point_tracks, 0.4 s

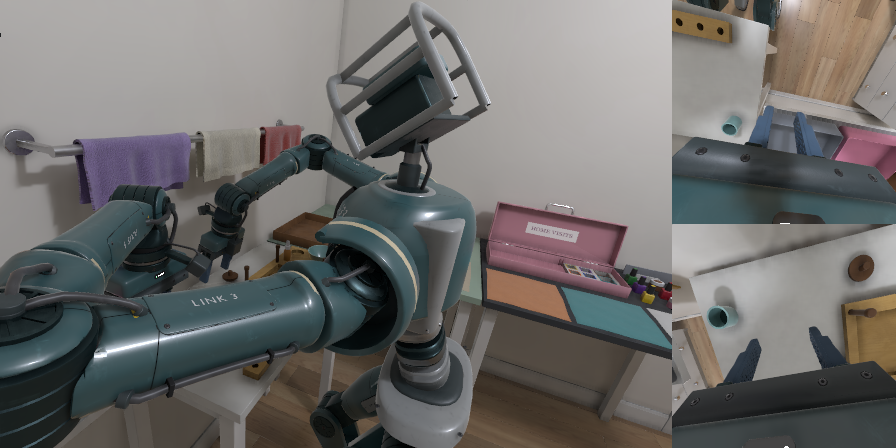R -308 119 843, -34 84 42, 35 -30 89, 68. L -297 169 540, -11 92 36, -38 30 -88, 30. Base. Camera 586, 10 -93 -36
0: (223.7, 230.4, 0.792)
1: (202.0, 277.2, 0.804)
2: (225.3, 262.5, 0.882)
10: (146.2, 261.5, 0.497)
11: (139.6, 335.3, 0.519)
12: (165.8, 317.8, 0.562)
base: (0.000, 0.000, 0.000)

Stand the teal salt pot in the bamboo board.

0: (200.3, 245.1, 0.750)
1: (176.8, 295.2, 0.756)
2: (199.2, 276.7, 0.837)
10: (146.1, 261.5, 0.497)
11: (139.6, 335.3, 0.519)
12: (165.8, 317.8, 0.562)
